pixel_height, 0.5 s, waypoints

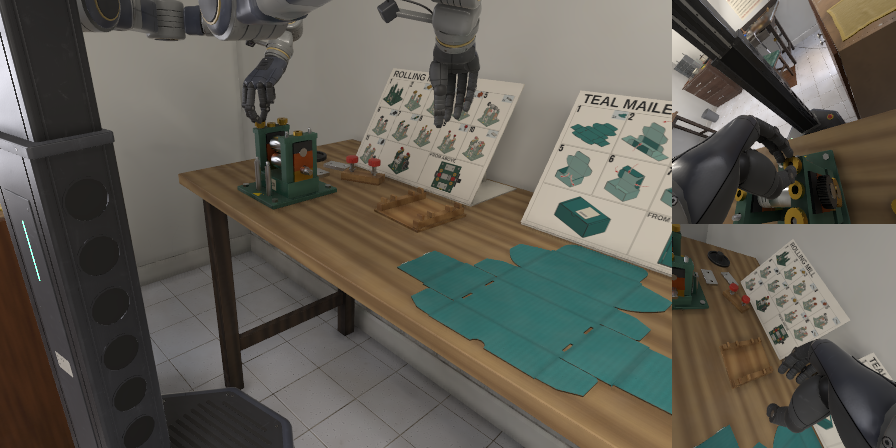R 184 165 833, 0 100 0, 27 0 96, 44, tips 15 17 124, 22 76 126, 4 76 126, -13 76 121, -27 78 109. L -182 229 1142, 1 100 -1, 52 0 86, 11, tips 17 -36 123, 23 -61 124, 6 -61 124, -10 -42 58, -22 -41 52. Base. Camera 411, 0 41 91, 100 0 0

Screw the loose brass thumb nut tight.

R439115247t500500500i500501500m500500500l500500500 L259115184501421501521t498513502i500492502m501491501r500502508l500502506 B500500500
